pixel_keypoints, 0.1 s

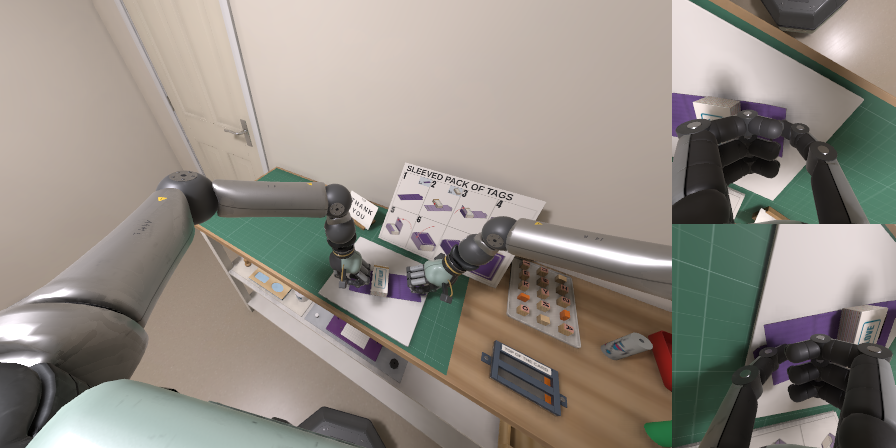R 257 207 710, -37 62 69, -91 -37 -16, 0, tips 0 1 145, 23 11 108, 0 12 109, -23 11 108. L 41 178 702, 14 72 68, -98 -2 22, 0, tips 0 0 145, 23 -11 108, 0 -12 109, -23 -11 108. Base. Camera 671, 0 -71 -70

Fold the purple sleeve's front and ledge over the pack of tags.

R606570503583599503576594501t500493503i500500500m500500500r500500500 L505551516507585514512586514t500500500i500500500m500500500r500500500 B500500500
